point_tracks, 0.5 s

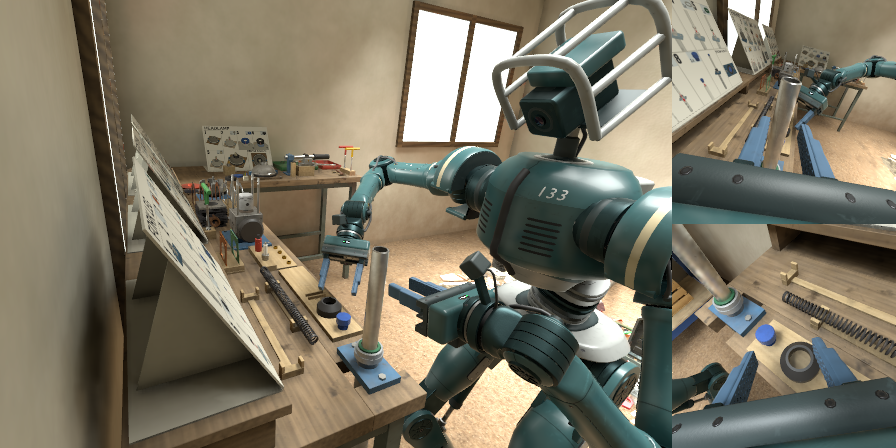R 4 146 825, -22 84 -49, -97 -13 20, 67. L 112 102 569, -56 -18 81, 83 -13 54, 35. Base. Camera 488, 7 -94 -33
0: (347.3, 241.0, 0.884)
1: (355.3, 289.1, 0.817)
2: (318.9, 282.8, 0.834)
10: (470.2, 317.0, 0.472)
11: (417.2, 283.4, 0.584)
12: (392.4, 291.2, 0.554)
base: (0.000, 0.000, 0.000)

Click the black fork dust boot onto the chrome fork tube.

0: (345.4, 239.4, 0.898)
1: (351.3, 286.7, 0.830)
2: (316.0, 279.8, 0.850)
10: (470.1, 317.1, 0.472)
11: (417.1, 283.5, 0.584)
12: (392.3, 291.3, 0.554)
